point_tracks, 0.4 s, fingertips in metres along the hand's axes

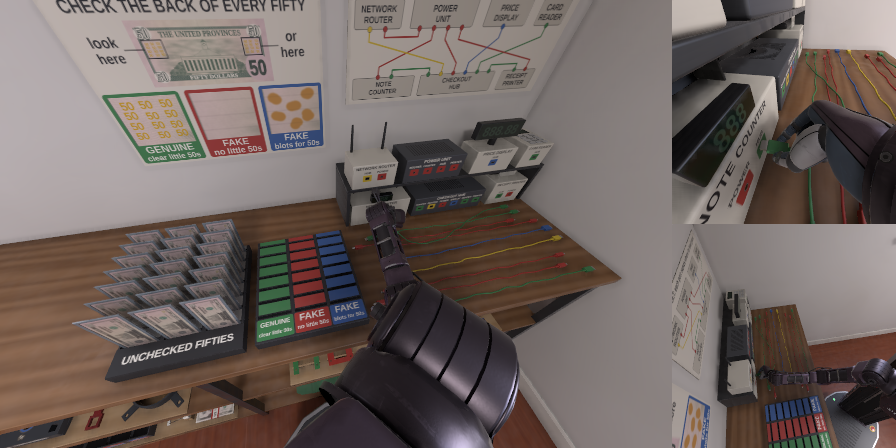R 201 -27 842, -12 9 99, 99 -2 12, 4, tips 8 26 104, 13 49 105, 6 38 53, -9 36 47, -18 35 43. Base. Head -52 45. Camera 624, 0 -71 -71
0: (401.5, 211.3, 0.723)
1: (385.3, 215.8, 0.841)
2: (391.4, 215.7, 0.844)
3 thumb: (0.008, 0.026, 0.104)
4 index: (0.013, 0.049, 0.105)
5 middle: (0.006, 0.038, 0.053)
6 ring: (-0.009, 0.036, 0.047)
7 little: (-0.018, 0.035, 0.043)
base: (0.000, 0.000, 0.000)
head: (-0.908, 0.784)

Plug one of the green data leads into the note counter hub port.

0: (400.9, 211.9, 0.728)
1: (385.3, 216.3, 0.846)
2: (390.4, 216.2, 0.848)
3 thumb: (0.015, 0.047, 0.097)
4 index: (0.017, 0.028, 0.096)
7 little: (-0.018, 0.036, 0.043)
head: (-0.906, 0.784)
